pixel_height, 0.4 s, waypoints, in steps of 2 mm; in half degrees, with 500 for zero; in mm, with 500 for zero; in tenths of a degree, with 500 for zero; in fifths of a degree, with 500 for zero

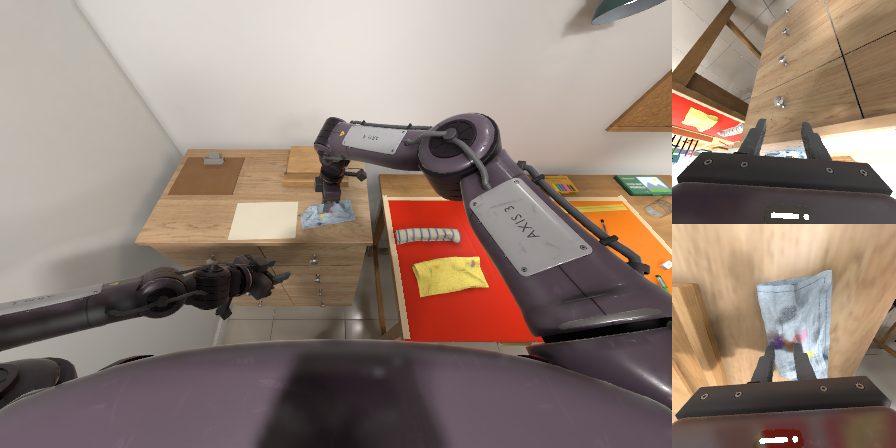R -34 587 470, -17 98 -3, 14 0 -99, 26. L -160 594 244, 40 77 49, -77 0 64, 50. Base. Head 0 56. Camera 1508, 0 83 56, 100 0 0

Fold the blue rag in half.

R325205458500500500500 L277268457 B500500500 E499500
